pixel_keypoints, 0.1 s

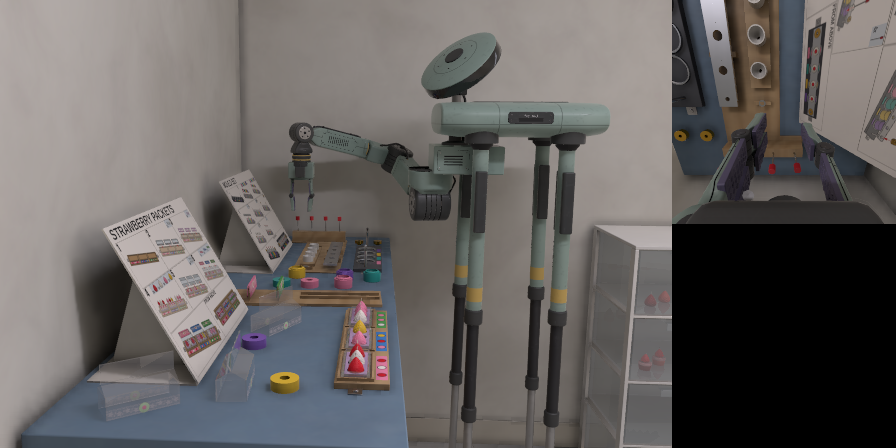R -117 -63 2187, -1 99 16, -100 -2 6, 44. Base. Camera 447, 1 -99 -16

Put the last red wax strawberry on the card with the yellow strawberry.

R464417501 B500500500
